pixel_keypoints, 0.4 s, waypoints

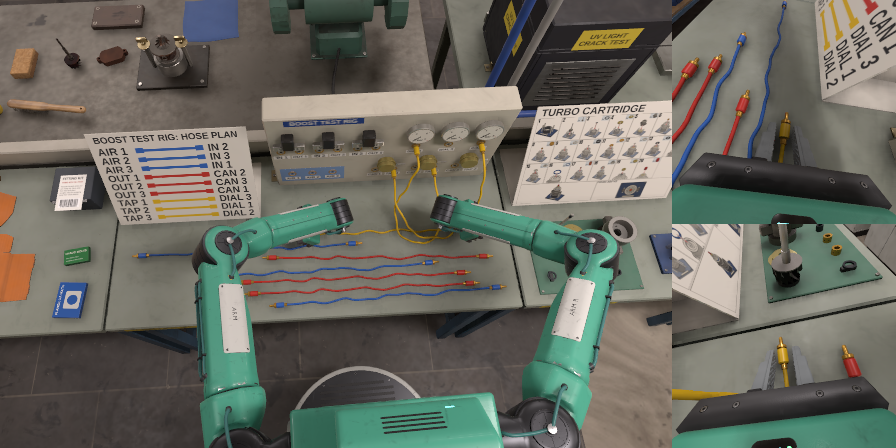R 451 13 1346, 75 23 63, 2 93 -37, 24. L -150 31 1339, -75 28 60, -4 -92 38, 24. Base. Camera 1270, 0 -37 -93

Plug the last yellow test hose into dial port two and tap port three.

R626491500648501497649509504 L478498501449510498449519505 B500500500
